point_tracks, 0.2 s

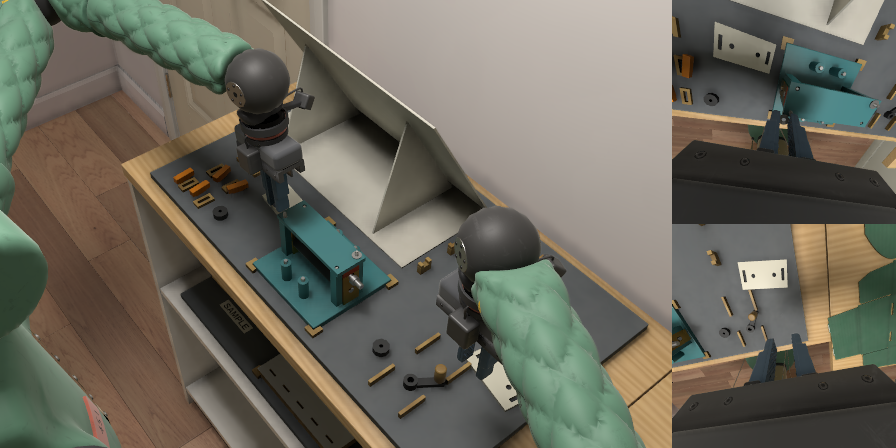R 172 168 1023, 1 69 73, 62 57 -55, 23. L -89 -38 1267, 9 75 65, 61 48 -64, 13. Camera 1033, -1 -68 -73
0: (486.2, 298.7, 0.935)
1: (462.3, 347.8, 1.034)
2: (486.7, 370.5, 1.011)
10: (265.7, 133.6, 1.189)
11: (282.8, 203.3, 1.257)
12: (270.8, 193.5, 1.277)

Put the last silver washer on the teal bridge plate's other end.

0: (486.1, 298.7, 0.935)
1: (462.3, 347.8, 1.034)
2: (486.7, 370.5, 1.011)
10: (271.1, 138.9, 1.186)
11: (285.9, 206.8, 1.257)
12: (278.5, 200.8, 1.270)
